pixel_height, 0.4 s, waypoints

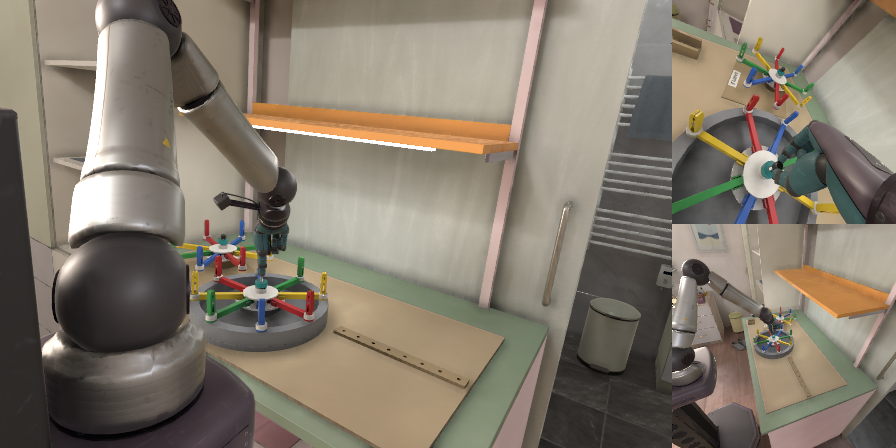R -138 357 912, 0 100 0, -20 0 98, 3, tips 15 33 124, 16 58 126, 7 45 62, -10 43 56, -22 42 51. Base. Camera 483, 2 26 97, 100 -8 0

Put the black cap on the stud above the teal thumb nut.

R261271114499500500497t501511497i502488496m500500500r500500500l500500500 B500500500
